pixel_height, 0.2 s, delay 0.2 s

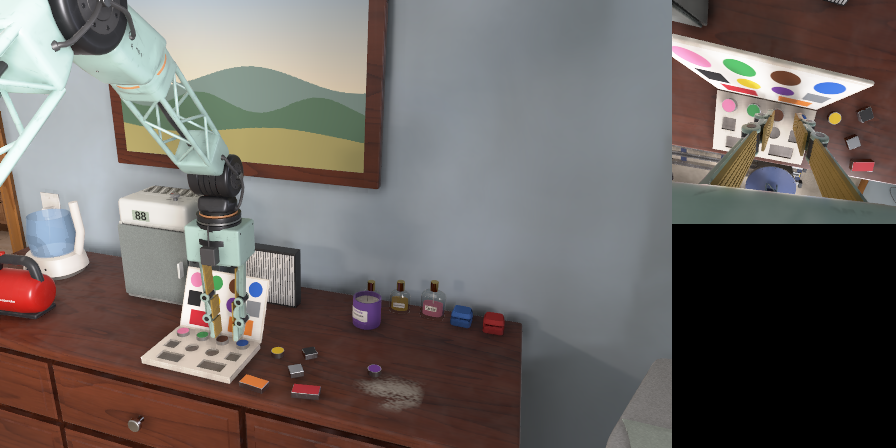R -230 600 1026, 1 100 0, 97 -1 -25, 39. Camera 660, 0 33 94, 100 -1 0

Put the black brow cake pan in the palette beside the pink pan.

R261331067500461501501
